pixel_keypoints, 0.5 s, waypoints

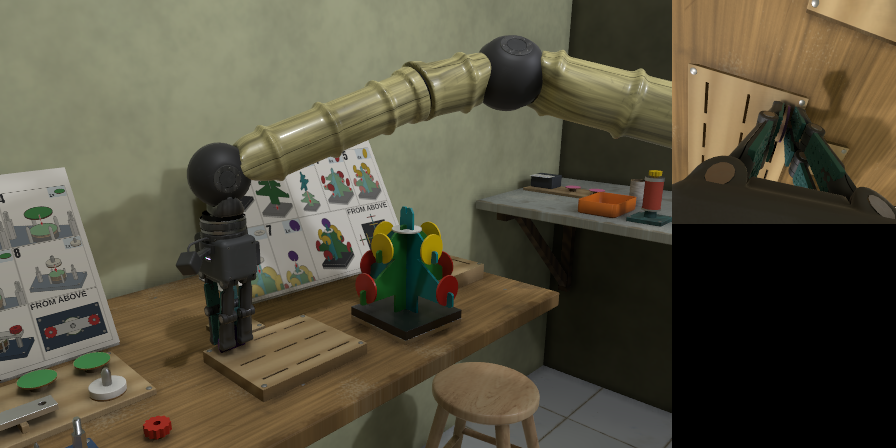R -153 156 852, 2 97 25, -67 -17 72, 13. Camera 411, -2 -97 -25

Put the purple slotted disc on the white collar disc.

R388517493397638499390633488
